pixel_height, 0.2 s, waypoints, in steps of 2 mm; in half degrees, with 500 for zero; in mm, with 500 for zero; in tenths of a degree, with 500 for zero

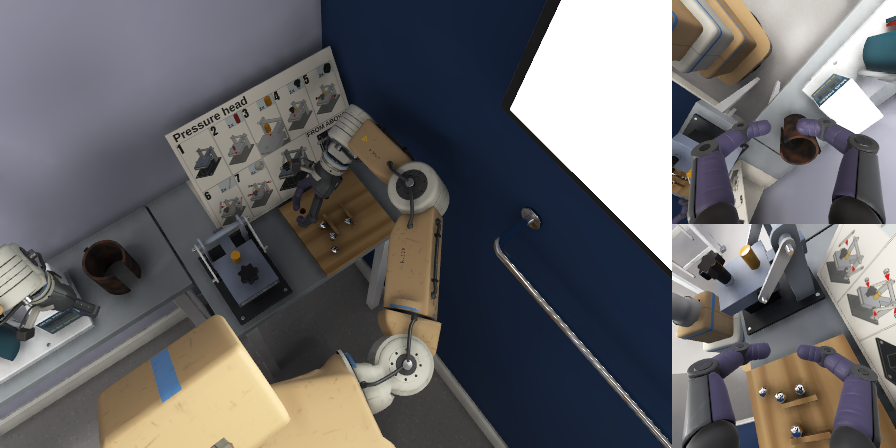R -91 1151 539, -53 72 -44, -23 38 90, 27, tips 0 -22 130, 0 22 130. L -504 1057 292, 0 100 1, -98 0 19, 27, tips 0 22 130, 0 -22 131. Base. Camera 2080, 0 91 41, 100 0 0

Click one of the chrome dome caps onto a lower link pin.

R309213459533491471501t500500501i500500500 L074310512500500500499t500500500i500501500 B500500500
